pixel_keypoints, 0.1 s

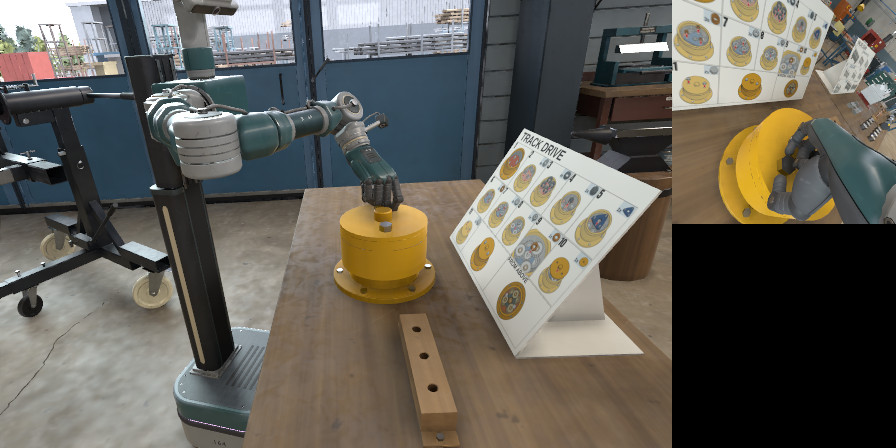R 95 -29 864, 5 92 40, 59 29 -75, 16, tips 17 25 106, 18 69 108, 7 43 72, -10 41 63, -21 39 58. Base. Camera 453, -6 -91 -40

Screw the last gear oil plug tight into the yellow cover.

R543397497535478490552481504t500500500i500499500m500501502r499501502l500500502 B500500500
